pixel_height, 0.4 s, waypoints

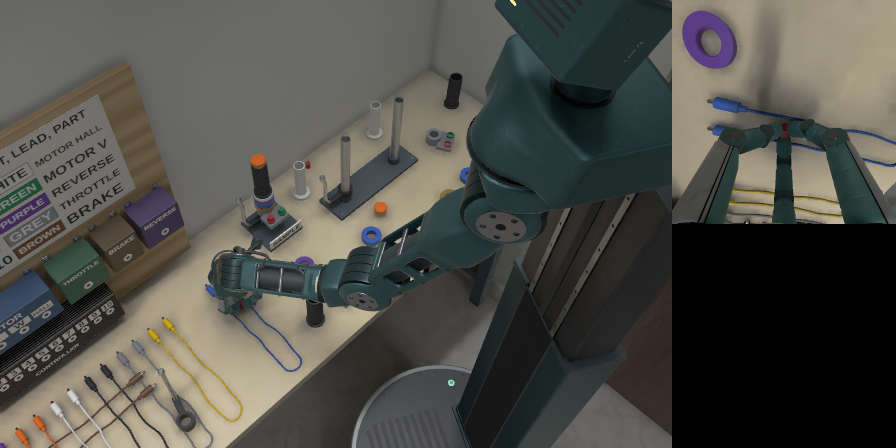R -221 1316 712, 0 100 0, 48 0 -88, 7, tips 0 -11 152, 11 7 152, -9 5 152. Base. Camera 1338, -1 82 57, 100 1 0

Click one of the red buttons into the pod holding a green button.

R241295043500501500499t500517490i478487485m521488485 B500500500
